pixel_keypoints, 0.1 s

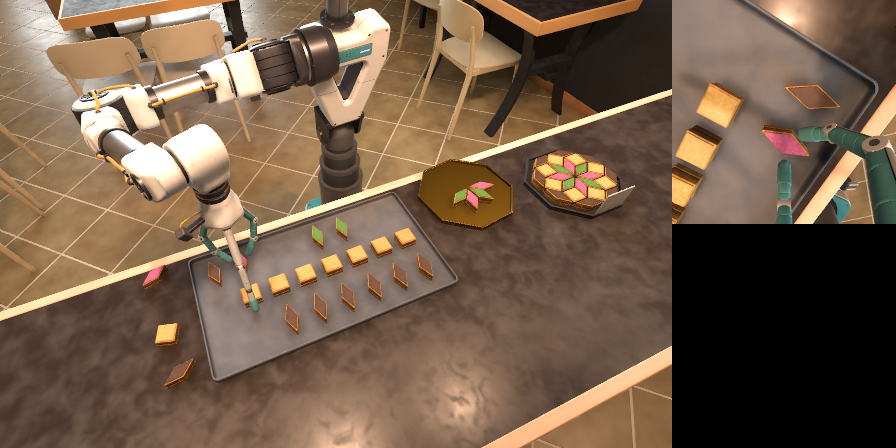R -207 76 840, 4 64 77, -39 -69 60, 111, tips 0 -138 177, 21 12 200, -21 12 200. Base. Camera 721, -4 -64 -77

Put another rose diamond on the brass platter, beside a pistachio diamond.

R392503512413593509398522513t500501500i500500500m500500500 B500500500
